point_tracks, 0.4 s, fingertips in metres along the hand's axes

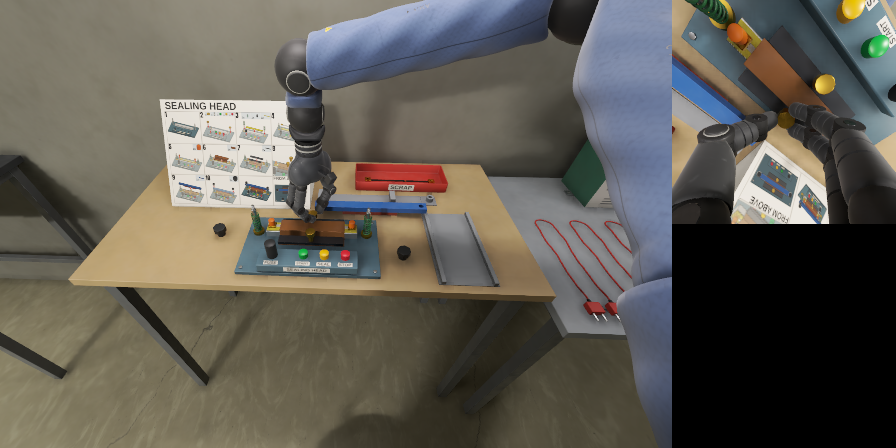R -60 -35 773, 0 72 69, -78 44 -45, 12, tips 0 -19 176, 15 15 177, -15 16 178. Base. Head -4 43. Camera 571, 0 -72 -69
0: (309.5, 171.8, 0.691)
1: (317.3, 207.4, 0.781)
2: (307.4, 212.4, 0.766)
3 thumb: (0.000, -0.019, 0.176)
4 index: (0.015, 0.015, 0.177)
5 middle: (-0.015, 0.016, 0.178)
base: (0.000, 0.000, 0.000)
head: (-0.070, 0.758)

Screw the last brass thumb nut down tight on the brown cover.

0: (308.9, 171.4, 0.689)
1: (315.6, 209.8, 0.771)
2: (307.9, 209.2, 0.773)
3 thumb: (0.000, -0.010, 0.172)
4 index: (0.015, 0.009, 0.174)
5 middle: (-0.015, 0.009, 0.174)
